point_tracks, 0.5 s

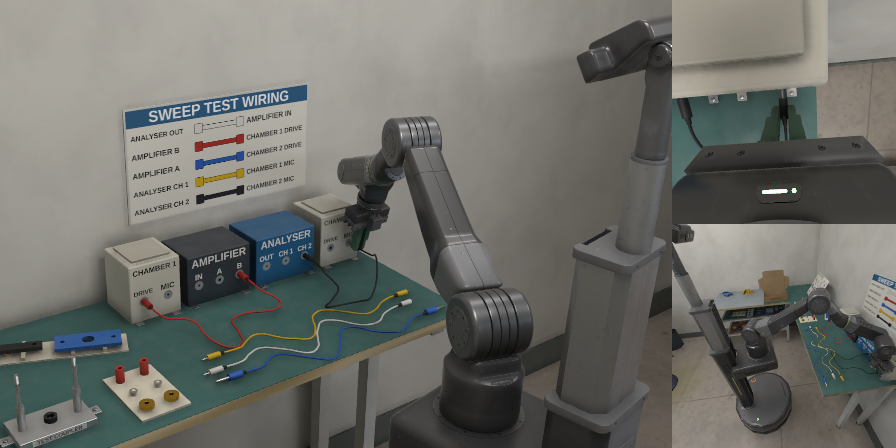R 56 52 2294, -21 79 57, 79 -21 58, 11. Base. Camera 989, 4 -92 -39
0: (367.8, 205.8, 2.225)
1: (352.3, 244.7, 2.285)
2: (361.6, 242.0, 2.303)
base: (0.000, 0.000, 0.000)

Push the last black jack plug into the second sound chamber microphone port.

0: (364.2, 204.1, 2.235)
1: (350.5, 242.2, 2.299)
2: (356.5, 240.5, 2.310)
